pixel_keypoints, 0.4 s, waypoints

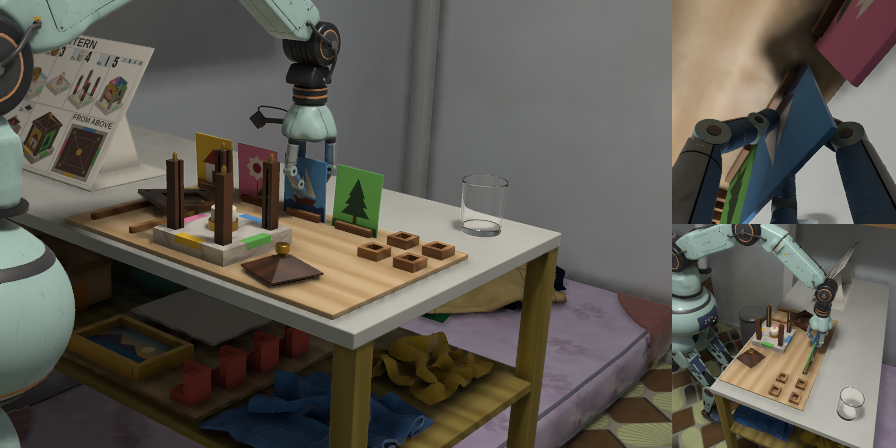R -51 -62 1680, -4 95 30, 63 -21 75, 5, tips 0 -13 147, 9 5 147, -7 4 148. Base. Camera 1298, 4 -95 -30

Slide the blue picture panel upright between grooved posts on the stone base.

R464297478451405471473397486t500533477i462478463m536479462
